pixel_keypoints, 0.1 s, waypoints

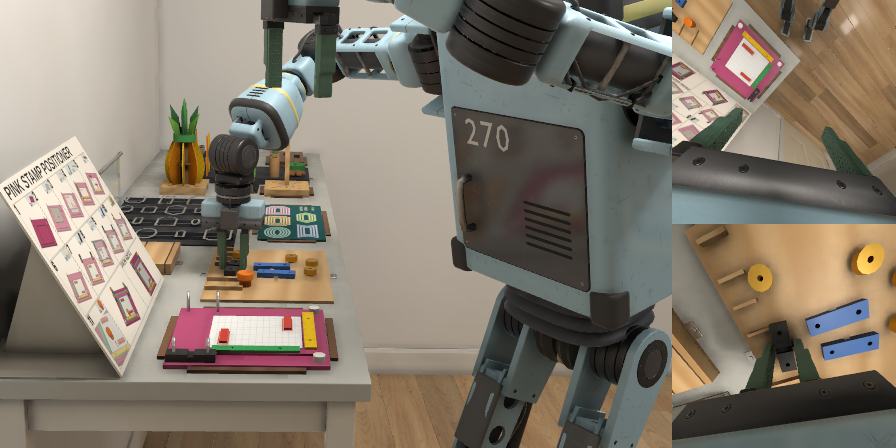R -195 74 1619, -4 97 25, 100 5 -6, 27. L -48 -175 1062, -4 97 25, 54 23 -81, 110. Base. Camera 1325, 4 -97 -25

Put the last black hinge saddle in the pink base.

R397465500388555500406557500 L463143500488296500435281500 B500500500
